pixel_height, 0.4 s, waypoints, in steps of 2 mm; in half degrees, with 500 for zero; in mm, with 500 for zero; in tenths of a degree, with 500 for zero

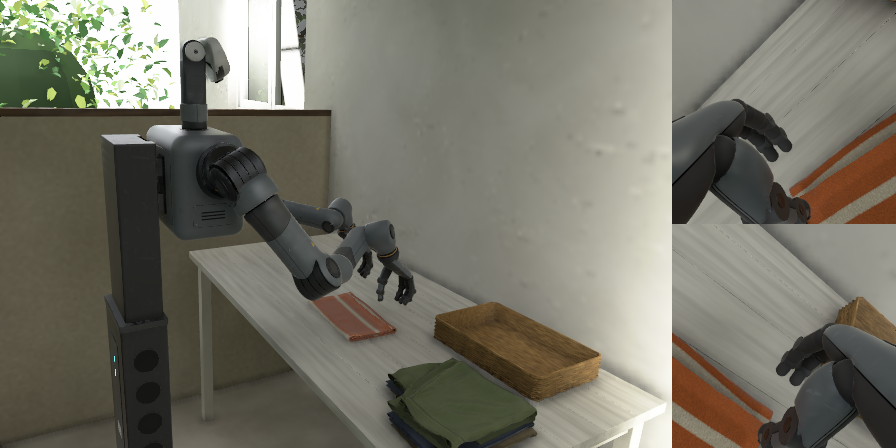R 191 641 1523, -18 98 -10, 86 21 47, 52, tips 17 12 123, 27 81 125, 6 81 124, -16 81 121. L 92 639 1722, -19 98 -9, -89 -21 -40, 53, tips 17 -12 124, 27 -81 125, 6 -82 125, -16 -81 121. Base. Camera 1548, 1 27 96, 100 -4 0

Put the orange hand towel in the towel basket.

R379298452503500494506t500497500i500503500m500503500r500504500 L346273454502500495506t500503500i500497500m500497500r500497500 B500500500
